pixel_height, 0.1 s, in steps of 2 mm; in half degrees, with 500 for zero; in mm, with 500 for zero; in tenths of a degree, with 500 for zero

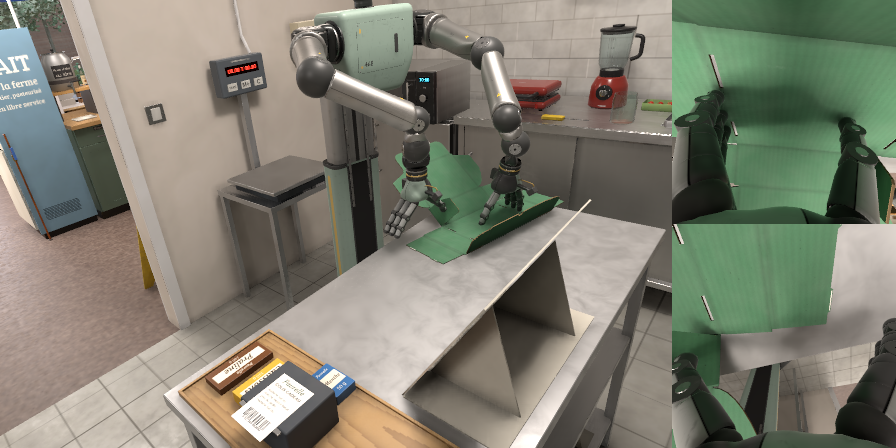R 179 611 1190, 1 100 -1, -82 0 -57, 126, tips 0 -103 125, 23 102 129, 0 103 129, -23 102 129. L 440 636 1271, -9 98 18, -82 3 -57, 126, tips 0 75 145, 23 -74 147, 0 -74 147, -23 -74 147. Base. Camera 1516, -5 44 90, 99 11 0

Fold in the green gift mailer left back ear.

R423225443500500500499t500500499i500500500m500500500r500500500 L497213436499501504500t500497501i500521506m500500500r500500500 B500500500
